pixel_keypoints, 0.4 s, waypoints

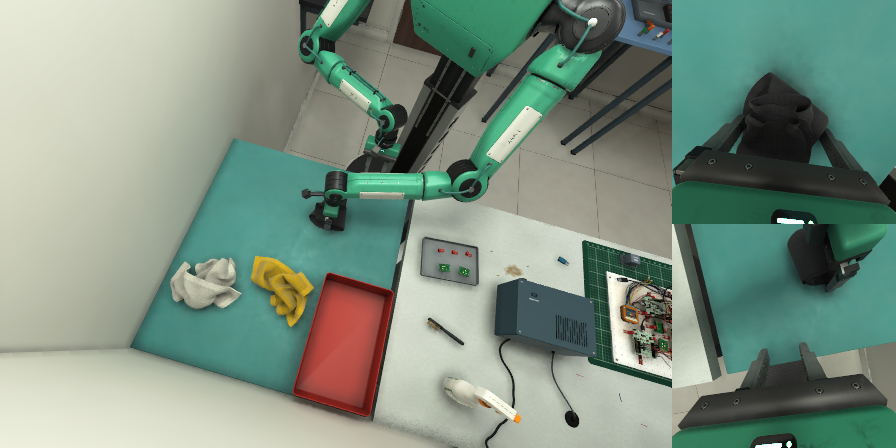R 136 -187 1069, -16 64 75, -95 -31 6, 45. L -21 -39 1100, -11 37 92, 18 -90 38, 109. Base. Camera 1020, 10 -36 -93

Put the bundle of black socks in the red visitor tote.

R547378500 L497461501496465495491501507 B500500500
